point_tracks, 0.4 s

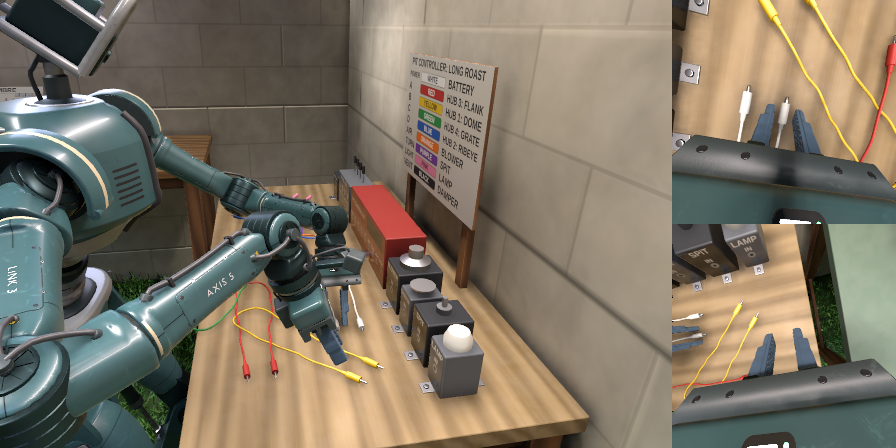R 0 183 674, 39 81 43, 18 40 -90, 26. L -1 201 952, 6 100 -1, -99 6 -15, 26. Base. Camera 579, 1 -92 -40
0: (300.0, 285.7, 0.622)
1: (332.0, 337.0, 0.695)
2: (337.6, 356.9, 0.654)
10: (331.0, 261.7, 0.953)
11: (323.6, 320.2, 0.949)
12: (345.5, 318.1, 0.956)
base: (0.000, 0.000, 0.000)

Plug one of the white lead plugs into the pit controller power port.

0: (300.1, 285.7, 0.622)
1: (332.0, 337.0, 0.695)
2: (337.6, 356.9, 0.654)
10: (331.3, 261.6, 0.954)
11: (330.1, 319.5, 0.951)
12: (339.7, 318.6, 0.954)
